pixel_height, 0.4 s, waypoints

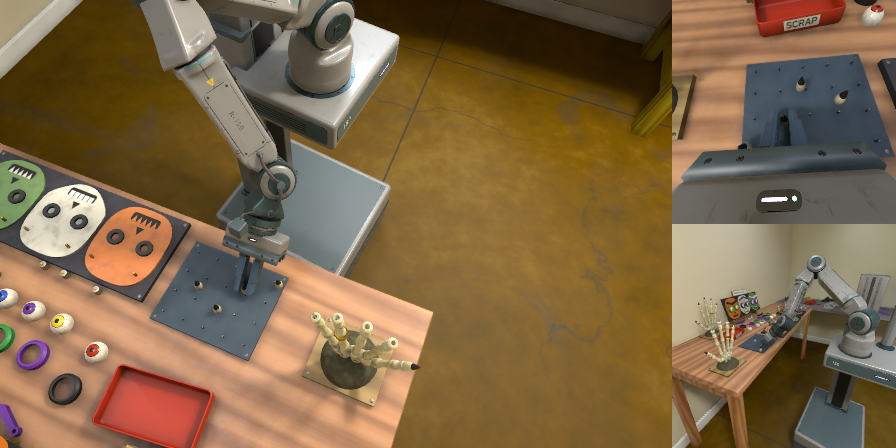R -148 848 320, -26 71 -65, -93 0 37, 13. Base. Camera 871, 3 88 48, 100 -3 0

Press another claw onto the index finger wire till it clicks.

R244281051500500500487
